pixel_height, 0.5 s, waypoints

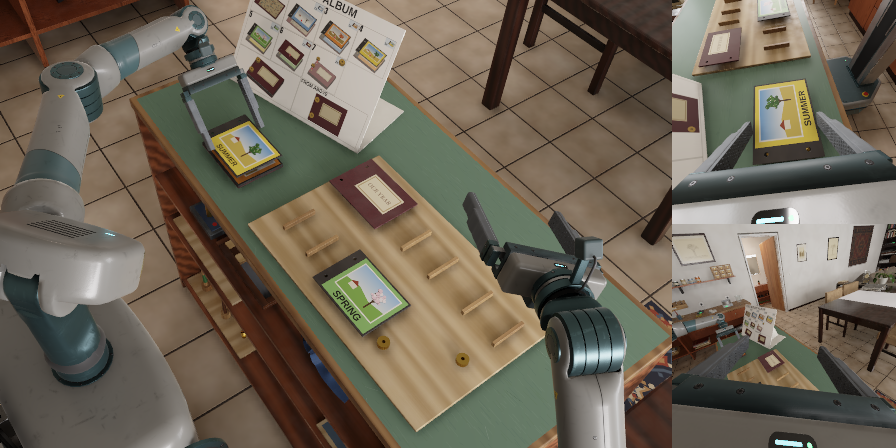R 277 751 618, -9 29 95, 96 28 0, 128. L -201 1110 1135, 39 75 -54, -81 0 -58, 119. Camera 1159, 2 78 62, 100 -3 0

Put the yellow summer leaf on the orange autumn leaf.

R514212408 L234135043501500500490
